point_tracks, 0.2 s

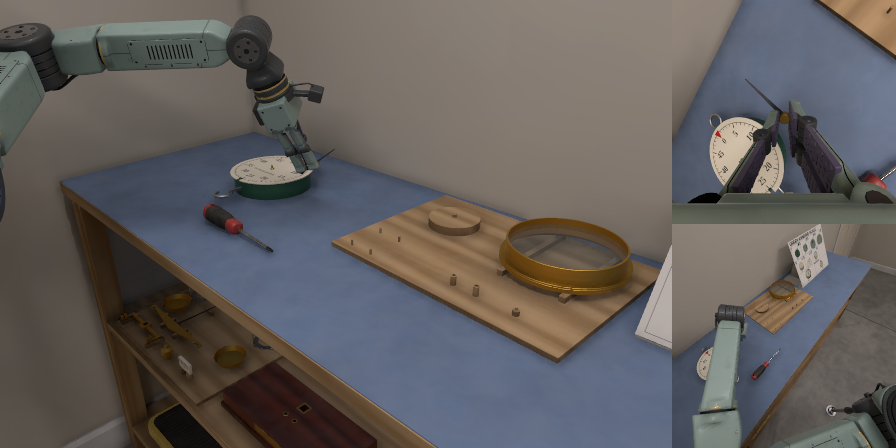R -57 -124 1082, 35 71 61, -12 68 -73, 12. Base. Camera 444, -3 -90 -42
0: (279.7, 105.4, 1.009)
1: (306.4, 153.3, 1.093)
2: (303.7, 163.2, 1.070)
base: (0.000, 0.000, 0.000)

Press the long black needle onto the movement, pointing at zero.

0: (271.6, 92.5, 1.066)
1: (288.6, 146.5, 1.140)
2: (287.1, 151.1, 1.124)
